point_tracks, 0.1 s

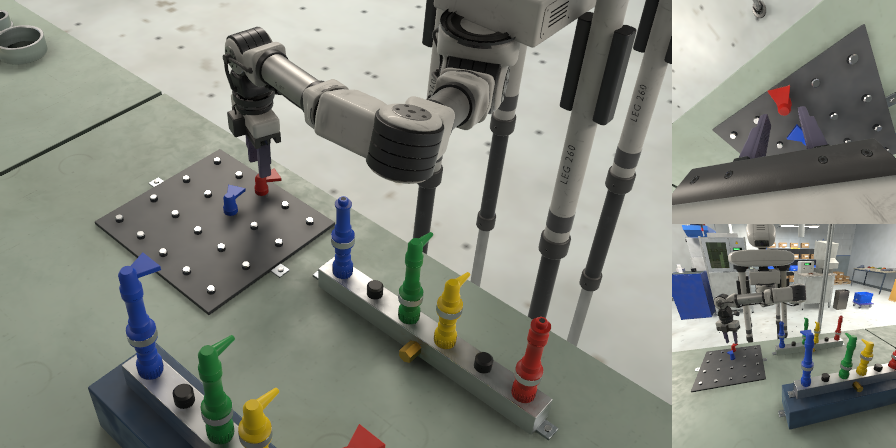R -136 -109 1452, 1 75 67, 43 60 -67, 40. Base. Camera 966, 0 -74 -67
0: (253.5, 104.7, 1.372)
1: (252.3, 152.5, 1.472)
2: (264.7, 170.9, 1.432)
base: (0.000, 0.000, 0.000)

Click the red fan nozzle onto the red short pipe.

0: (254.0, 108.7, 1.378)
1: (252.4, 156.1, 1.478)
2: (265.2, 174.5, 1.438)
